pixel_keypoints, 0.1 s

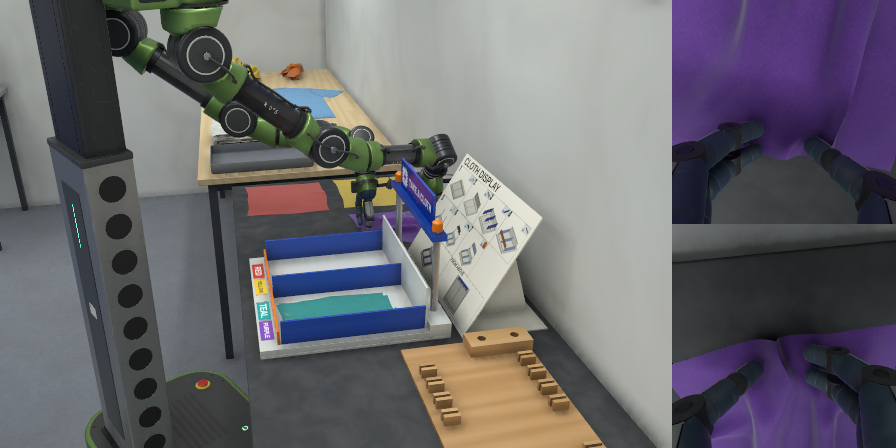R 279 -16 1930, 5 92 40, 17 39 -91, 35, tips 0 -27 146, 12 25 146, -12 26 147. L 87 -1 1905, 2 91 42, 18 41 -90, 35, tips 0 27 145, 12 -26 146, -12 -26 147. Base. Camera 795, -2 -91 -41

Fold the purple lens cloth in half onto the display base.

R594434500592486498597496502t500505500i500495500m500495500 L529440500531504502527493498t500496500i500505500m500505500 B500500500
